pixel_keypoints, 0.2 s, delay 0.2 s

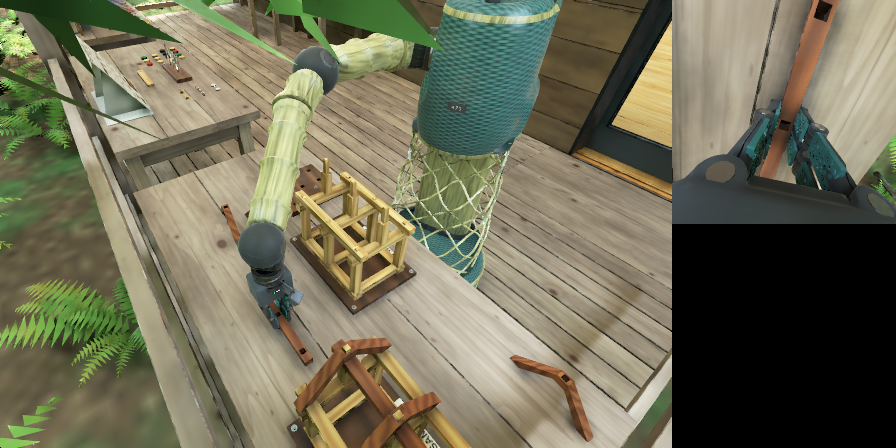R -136 206 819, 1 72 69, -81 40 -42, 19. Base. Camera 743, 0 -72 -69

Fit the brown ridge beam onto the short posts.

R437535437450585442438595446 B500500500
